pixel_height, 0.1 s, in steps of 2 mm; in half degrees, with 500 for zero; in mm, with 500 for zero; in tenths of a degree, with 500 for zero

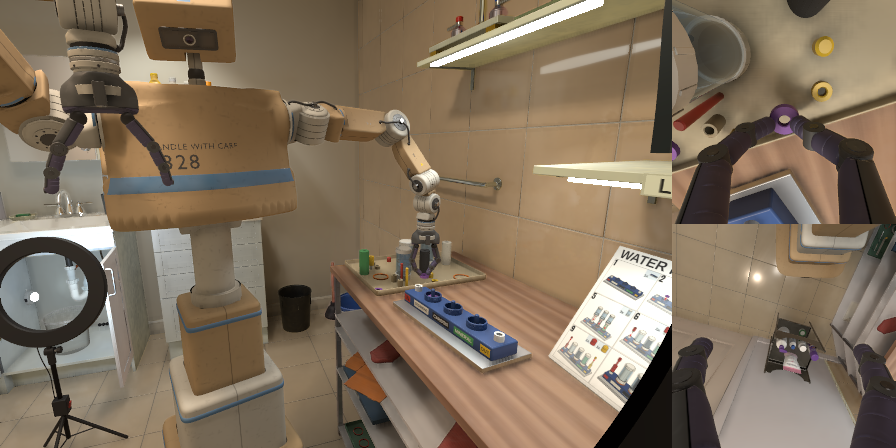R -332 47 539, 0 100 0, 86 0 52, 126, tips 0 -74 146, 0 74 147. L 292 432 1171, 0 100 0, 100 0 -2, 13, tips 0 14 147, 0 -16 147. Base. Camera 1286, 0 22 98, 100 2 0

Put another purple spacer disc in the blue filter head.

R112179620500500500500 L424269429500500500487t500490496i500517493 B500500500
